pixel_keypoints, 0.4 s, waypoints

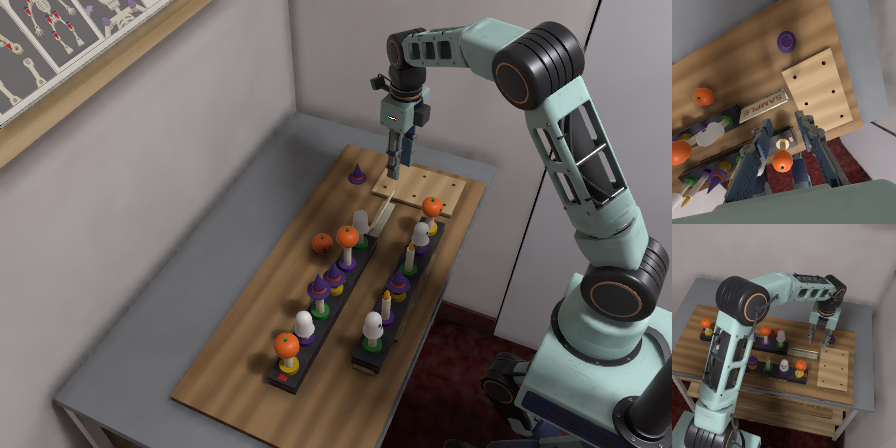R 140 -133 1309, 2 69 73, 58 -60 55, 42. Base. Camera 1035, -1 -68 -73

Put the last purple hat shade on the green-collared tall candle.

R526314573519389568530366569 B500500500
